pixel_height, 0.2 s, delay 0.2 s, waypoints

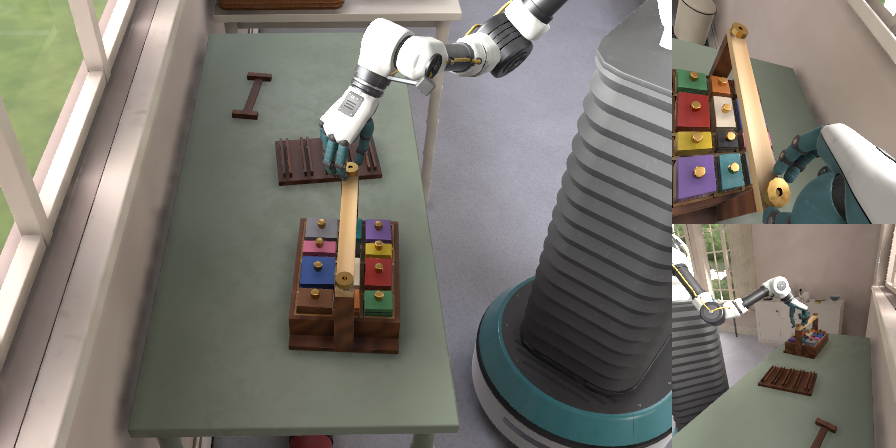R 26 849 1017, -1 100 1, -68 0 -74, 32, tips 15 23 124, 23 71 125, 7 70 125, -10 40 66, -21 39 59. Base. Camera 1030, 0 70 71, 100 0 0

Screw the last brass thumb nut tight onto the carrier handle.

R349165182499448499492t500504500i500496500m500495500r500500500l501500499 B501500500
